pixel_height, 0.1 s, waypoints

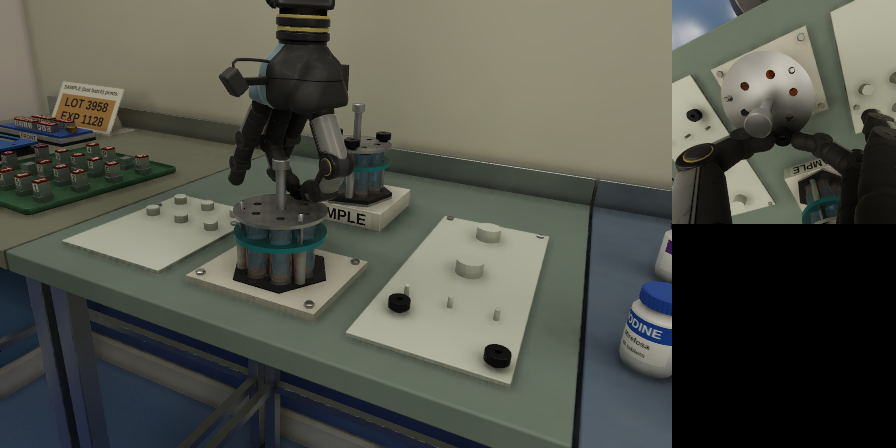R -36 202 601, 0 100 0, -63 0 78, 18, tips 0 -23 157, 30 106 171, 0 18 159, -30 106 172. Camera 295, 2 37 93, 100 -4 0

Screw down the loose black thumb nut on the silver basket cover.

R299191093499499500501t500499500i500500500m500501500r500499501
